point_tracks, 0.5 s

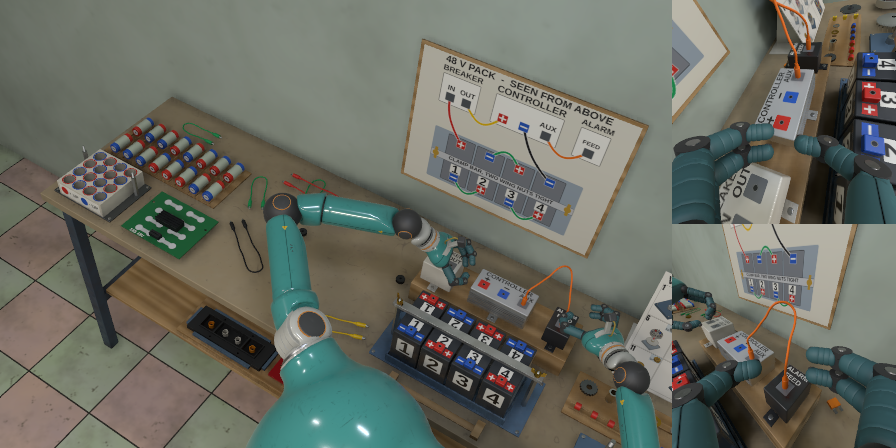R 576 206 1732, -18 -50 85, 98 -12 13, 42, tips 0 -30 130, 12 29 130, -12 29 131. L 339 119 1859, 72 51 47, -29 84 -46, 19, tips 0 19 130, 12 -17 130, -12 -17 130. Base. Camera 1603, 5 -68 -73
0: (603.9, 342.7, 1.631)
1: (566.8, 312.0, 1.728)
2: (591.5, 308.3, 1.736)
3: (0.000, -0.030, 0.130)
4: (0.012, 0.029, 0.130)
5: (-0.012, 0.029, 0.131)
10: (437.6, 246.6, 1.803)
11: (467.2, 276.6, 1.850)
12: (470.3, 263.3, 1.869)
13: (0.000, 0.019, 0.130)
14: (0.012, -0.017, 0.130)
15: (-0.012, -0.017, 0.130)
base: (0.000, 0.000, 0.000)

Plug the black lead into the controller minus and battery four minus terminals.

0: (603.7, 336.7, 1.606)
1: (566.2, 305.2, 1.703)
2: (591.5, 301.9, 1.712)
5: (-0.012, 0.029, 0.130)
10: (409.5, 239.9, 1.835)
11: (414.6, 270.3, 1.923)
12: (423.8, 259.1, 1.934)
14: (0.012, -0.018, 0.131)
15: (-0.012, -0.018, 0.130)
